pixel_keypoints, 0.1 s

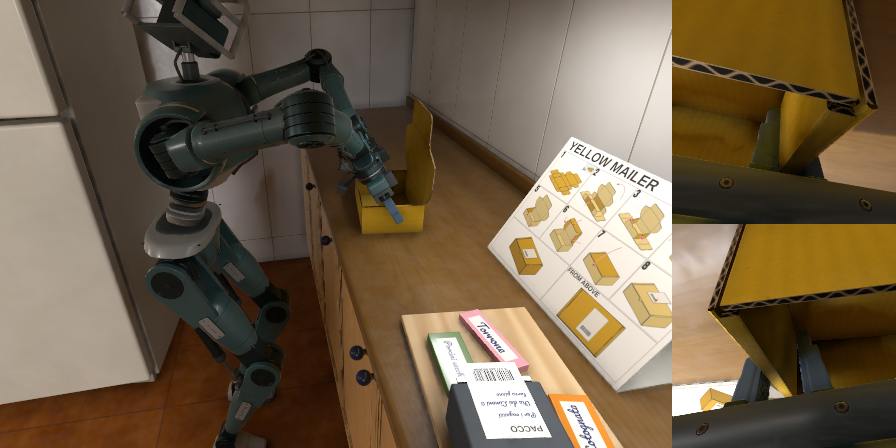R 154 -20 1063, 53 79 32, -3 -36 93, 24. L 159 -117 1270, 53 73 43, -4 -49 87, 9. Base. Camera 552, -2 -87 -49

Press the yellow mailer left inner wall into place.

R535414468561477472557468473 L533399485551443485553448492 B500500500
